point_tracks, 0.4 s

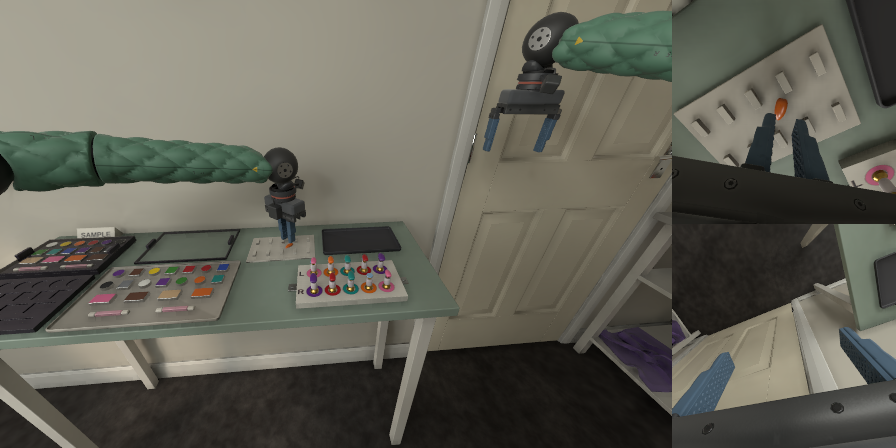R 430 -189 608, 0 87 49, -100 -3 6, 110. L -139 36 726, 0 87 49, 81 29 -51, 19. Camera 433, 0 -87 -49
0: (531.4, 89.1, 0.549)
1: (540.3, 145.6, 0.604)
2: (484.7, 144.8, 0.611)
10: (282.9, 197.4, 0.667)
11: (291.9, 237.6, 0.717)
12: (282.3, 233.4, 0.736)

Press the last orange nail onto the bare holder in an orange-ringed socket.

0: (531.5, 89.1, 0.549)
1: (540.4, 145.6, 0.604)
2: (484.8, 144.8, 0.611)
10: (280.4, 198.7, 0.668)
11: (289.8, 238.8, 0.717)
12: (280.3, 234.6, 0.737)
